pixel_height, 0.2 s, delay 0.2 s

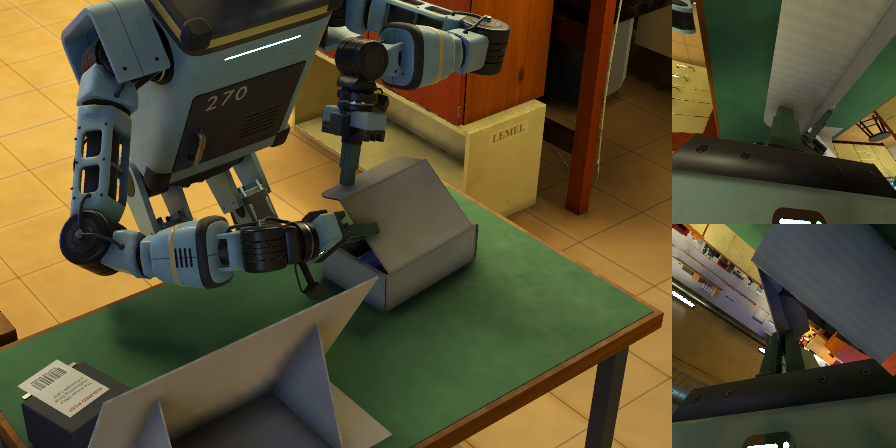R 53 1022 1589, 83 18 53, -46 77 45, 7. L 17 975 1685, -12 92 -36, 69 -19 -70, 0. Base. Camera 1145, 0 54 84, 100 0 0

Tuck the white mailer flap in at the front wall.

R367230121496501493493 L351199132501501501501 B500500500
